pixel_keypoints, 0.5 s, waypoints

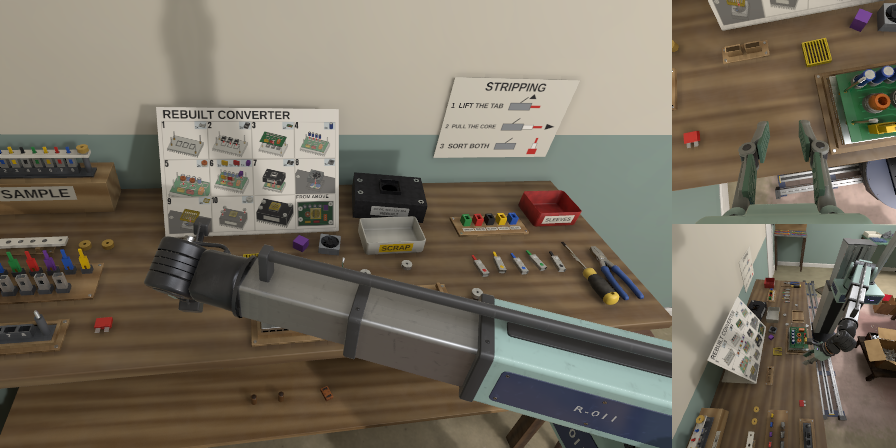R -242 125 828, -12 28 95, 99 7 10, 38. Base. Camera 753, 9 -76 -64

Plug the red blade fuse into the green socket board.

R280533574277608512312606515 B500500500
